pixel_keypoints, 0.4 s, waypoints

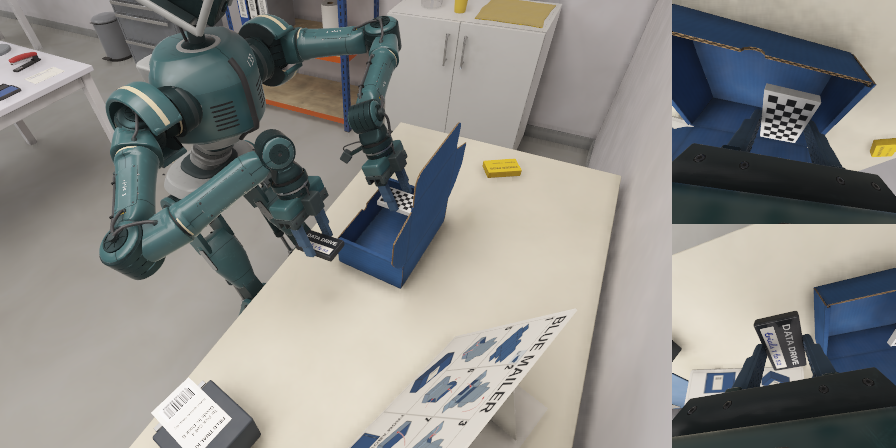R -36 34 839, 34 79 52, 54 -61 58, 51. L 149 -63 982, 42 78 46, 54 -62 57, 59. Base. Camera 762, -6 -70 -71

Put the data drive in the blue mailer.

R458450500473539503490509497 L545432552569479546556506553 B500500500
